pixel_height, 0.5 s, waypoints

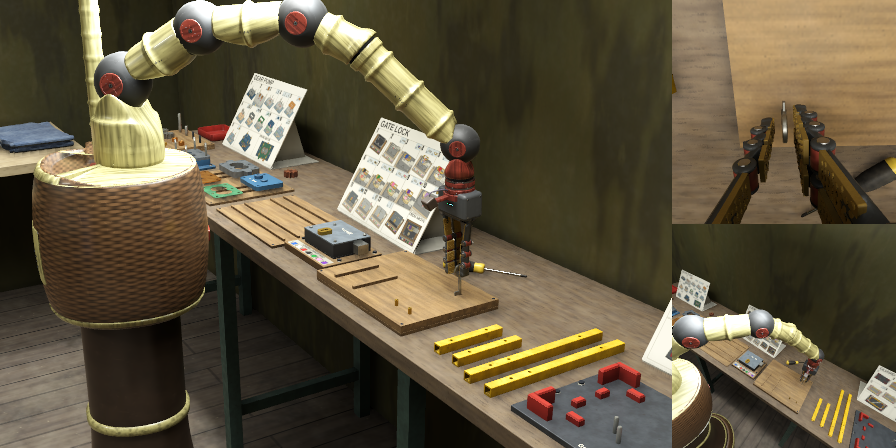R 264 714 1762, 4 100 4, -53 -2 85, 20. Base. Camera 801, 0 33 94, 100 1 0

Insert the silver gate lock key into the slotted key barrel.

R459265087500500500480 B500500500
